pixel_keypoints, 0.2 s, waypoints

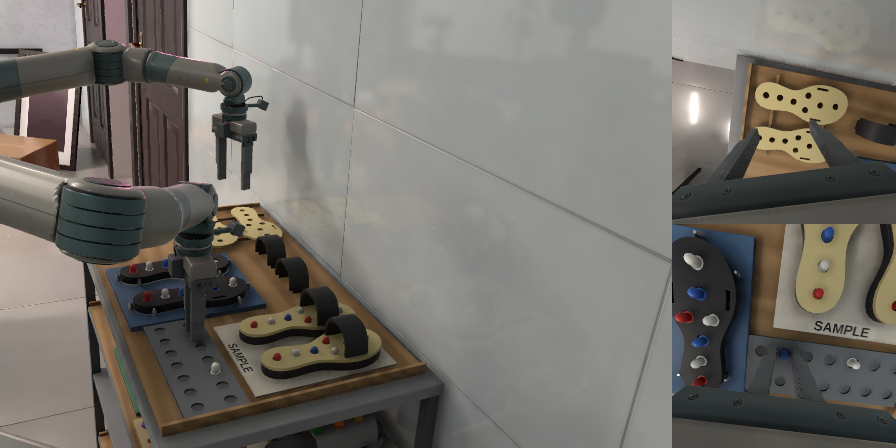R -269 200 1304, -7 92 38, 44 37 -82, 28. L -271 -116 1808, -7 92 38, 71 31 -63, 90. Base. Camera 726, 7 -92 -38

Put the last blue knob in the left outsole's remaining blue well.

R358571500357651491360660509 L398367500 B500500500
